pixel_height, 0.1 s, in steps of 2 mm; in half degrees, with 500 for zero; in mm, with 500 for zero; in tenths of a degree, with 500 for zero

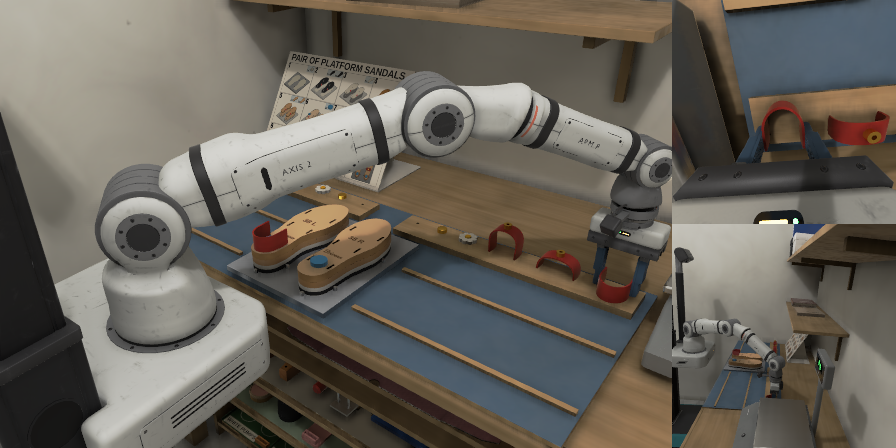R 462 591 850, -1 100 -1, -76 0 65, 50. Base. Camera 1390, -2 48 88, 100 3 0

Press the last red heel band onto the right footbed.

R615281399500500500491
